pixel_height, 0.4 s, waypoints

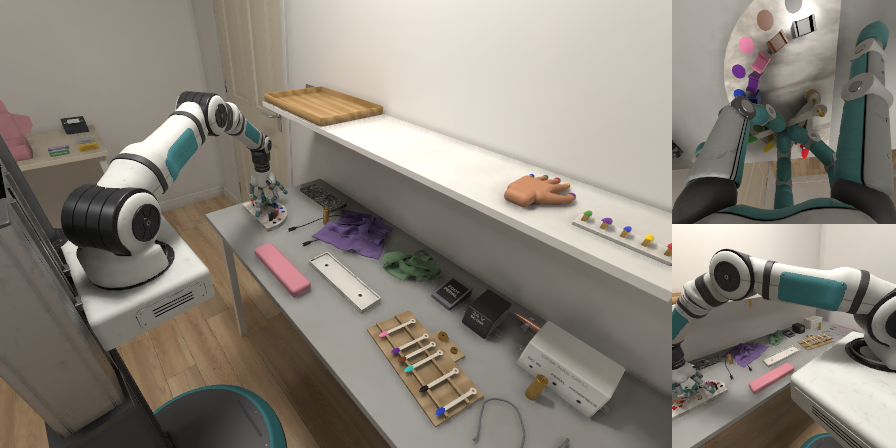R -266 696 1152, 1 100 -1, -92 1 40, 6, tips 0 -11 133, 105 -34 136, 7 9 133, -7 9 134, -103 -34 137. Base. Camera 745, 2 57 82, 100 -4 0

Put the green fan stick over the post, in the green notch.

R265204038501500500494t500502499i503499497m498498498r502498498l500500500 B500500500
